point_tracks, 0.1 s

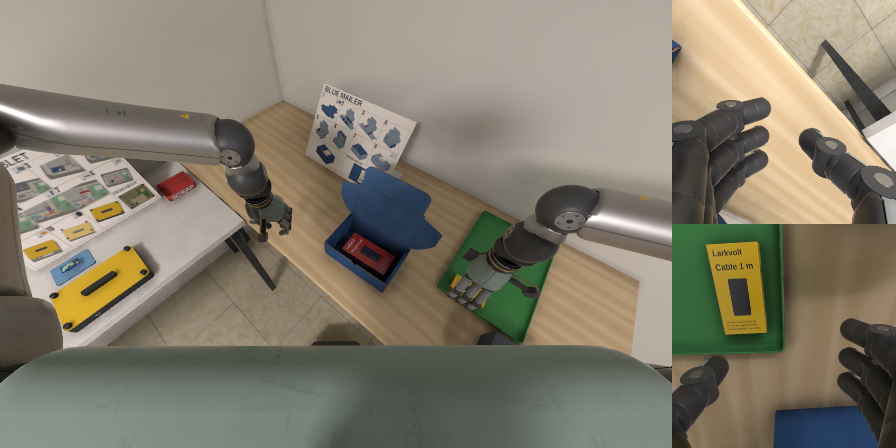R 347 160 596, 0 55 83, -61 66 -44, 83, tips 0 -52 144, 23 49 146, 0 49 146, -23 49 146. L -178 2 653, -2 41 91, -100 2 -3, 22, tips 0 21 145, 23 -19 147, 0 -19 147, -23 -19 147. Base. Head 0 56. Camera 698, 0 -56 -83
0: (491.8, 265.3, 0.496)
1: (472.2, 268.6, 0.619)
2: (458.1, 298.8, 0.573)
3: (0.000, -0.052, 0.144)
4: (0.023, 0.049, 0.146)
5: (0.000, 0.049, 0.146)
6: (-0.023, 0.049, 0.146)
10: (262.5, 203.7, 0.543)
11: (266.8, 223.9, 0.652)
12: (281.3, 223.6, 0.653)
13: (0.000, 0.021, 0.145)
14: (0.023, -0.019, 0.147)
15: (0.000, -0.019, 0.147)
16: (-0.023, -0.019, 0.147)
base: (0.000, 0.000, 0.000)
head: (-0.002, 0.977)

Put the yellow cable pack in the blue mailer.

0: (515.8, 266.9, 0.496)
1: (491.8, 270.0, 0.618)
2: (479.0, 300.1, 0.573)
10: (262.5, 203.7, 0.543)
11: (266.7, 223.9, 0.652)
12: (281.3, 223.6, 0.653)
